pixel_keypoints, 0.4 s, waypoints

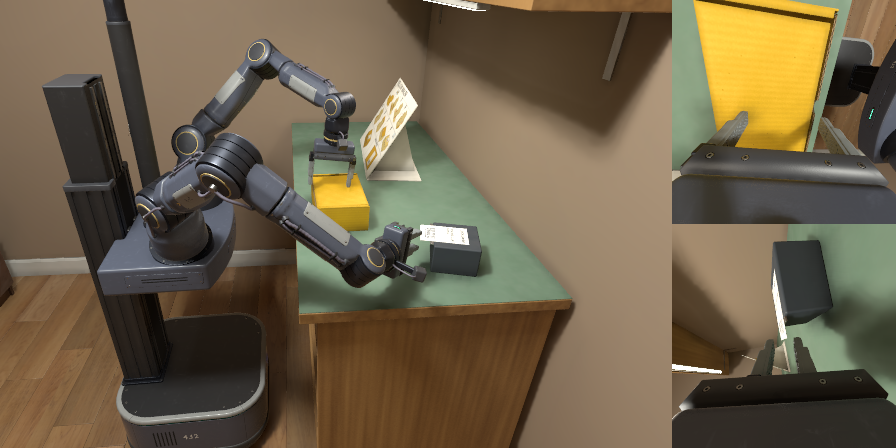R 184 38 1029, 59 -20 78, -14 93 34, 27. L -19 -126 1289, -13 87 48, -99 -6 -16, 102. Base. Camera 626, 2 -87 -50

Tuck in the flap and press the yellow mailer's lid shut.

R553541505580509505576536504 L499377500471432499514437500 B500500500
